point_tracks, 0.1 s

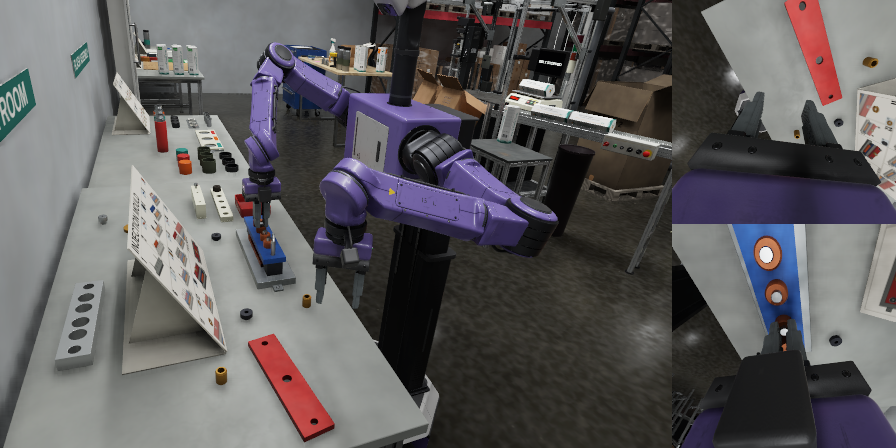R -207 -6 1198, -9 89 44, -92 9 -37, 12. L 4 130 777, -8 90 43, -99 -13 7, 54. Base. Camera 635, 8 -90 -44
0: (260.6, 180.0, 1.145)
1: (265.8, 220.2, 1.204)
2: (254.5, 221.3, 1.192)
10: (343.4, 236.2, 0.725)
11: (316.9, 292.5, 0.779)
12: (357.7, 298.2, 0.774)
base: (0.000, 0.000, 0.000)

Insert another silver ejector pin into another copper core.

0: (260.9, 180.4, 1.146)
1: (268.9, 220.2, 1.208)
2: (251.8, 221.8, 1.190)
10: (343.2, 236.3, 0.725)
11: (316.8, 292.7, 0.779)
12: (357.6, 298.3, 0.774)
base: (0.000, 0.000, -0.001)
